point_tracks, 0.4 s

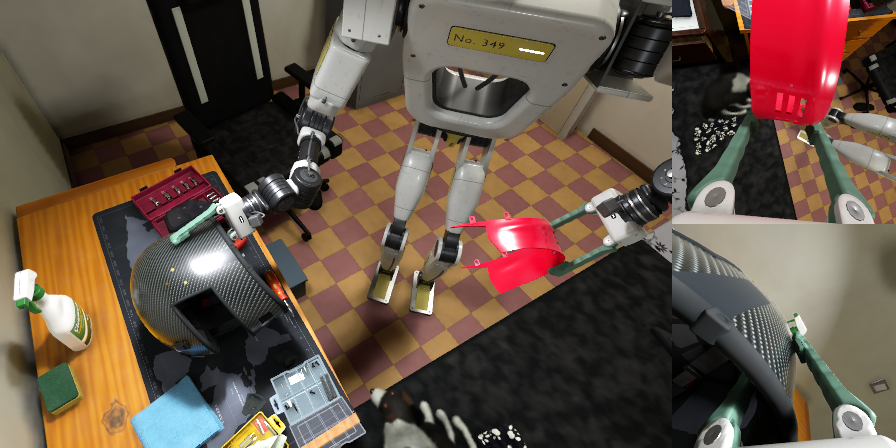R -341 50 904, -80 50 -33, -26 -79 -55, 27. L 445 57 849, -56 50 66, -13 -84 53, 72. Camera 1022, 4 -60 -80
0: (229.3, 219.0, 0.944)
1: (186.1, 253.7, 0.917)
2: (176.0, 237.4, 0.891)
10: (606.7, 221.4, 0.770)
11: (540.2, 231.5, 0.873)
12: (558.1, 270.3, 0.824)

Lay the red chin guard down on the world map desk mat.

0: (243.3, 211.0, 0.955)
1: (205.8, 253.3, 0.942)
2: (186.2, 219.6, 0.889)
10: (579.4, 224.5, 0.769)
11: (518.0, 235.5, 0.874)
12: (530.2, 271.1, 0.823)
